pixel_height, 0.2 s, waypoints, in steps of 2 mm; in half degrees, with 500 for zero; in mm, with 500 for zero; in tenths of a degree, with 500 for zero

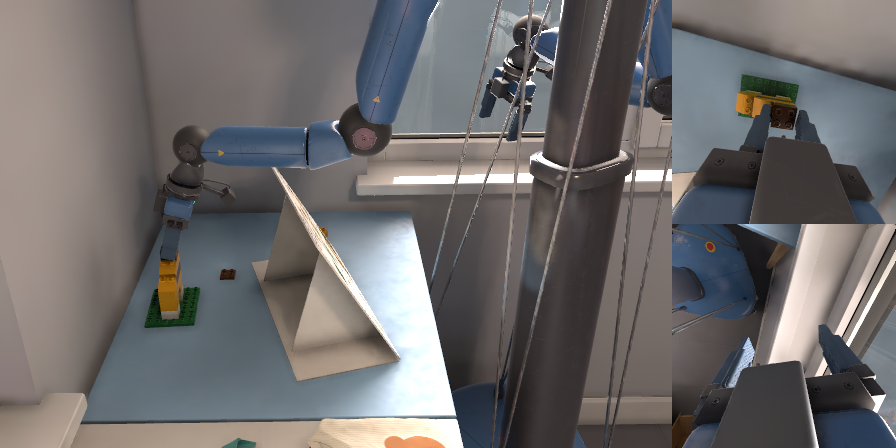R 370 576 1580, -17 97 17, -45 -24 86, 94. L -335 706 1245, -30 95 -2, -8 0 100, 38. Base. Camera 1570, 0 47 88, 100 1 0

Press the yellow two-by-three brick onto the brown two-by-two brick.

R498123497 L169246432500500500508 B500500500
